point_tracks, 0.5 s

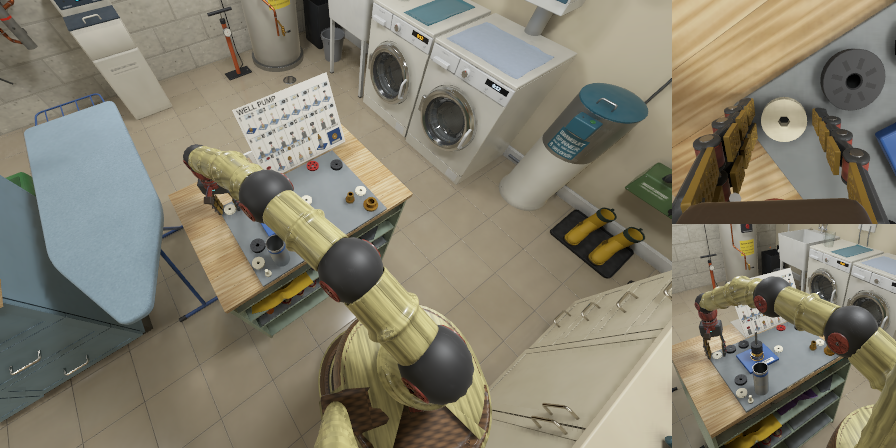R -422 -66 1068, -1 48 87, 100 -7 6, 57. Camera 1732, 1 -49 -87
0: (216.5, 188.1, 0.963)
1: (217.8, 207.0, 1.066)
2: (237.7, 205.6, 1.070)

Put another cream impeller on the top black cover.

0: (216.4, 187.9, 0.964)
1: (220.7, 206.7, 1.067)
2: (234.7, 205.7, 1.070)
